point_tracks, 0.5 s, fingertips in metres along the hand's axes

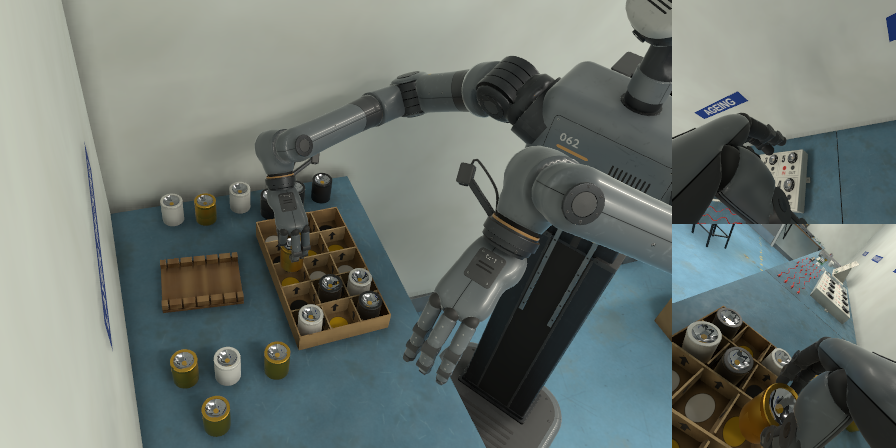R -93 44 1400, -10 70 71, 34 69 -63, 45, tips 17 15 124, 26 77 125, 6 77 125, -13 42 56. L 137 131 800, -9 69 72, 63 -52 58, 96, tips 17 13 122, 29 -106 123, 6 -107 125, -18 -107 121. Base. Camera 1186, 9 -69 -71
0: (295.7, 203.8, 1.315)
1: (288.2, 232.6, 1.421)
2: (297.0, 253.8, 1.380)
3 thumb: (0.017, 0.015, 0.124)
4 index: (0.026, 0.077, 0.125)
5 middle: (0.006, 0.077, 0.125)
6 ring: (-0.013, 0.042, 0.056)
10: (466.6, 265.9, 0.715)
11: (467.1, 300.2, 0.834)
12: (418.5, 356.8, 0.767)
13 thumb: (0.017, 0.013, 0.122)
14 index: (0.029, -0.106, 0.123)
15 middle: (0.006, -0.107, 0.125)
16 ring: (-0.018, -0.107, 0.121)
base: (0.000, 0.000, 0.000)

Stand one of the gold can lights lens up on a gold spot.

0: (295.2, 210.4, 1.330)
1: (289.0, 240.6, 1.431)
2: (295.8, 257.0, 1.399)
3 thumb: (0.019, 0.036, 0.120)
4 index: (0.025, 0.067, 0.124)
5 middle: (0.006, 0.067, 0.122)
6 ring: (-0.013, 0.042, 0.057)
10: (466.3, 266.3, 0.714)
11: (466.8, 300.6, 0.834)
12: (418.2, 357.3, 0.766)
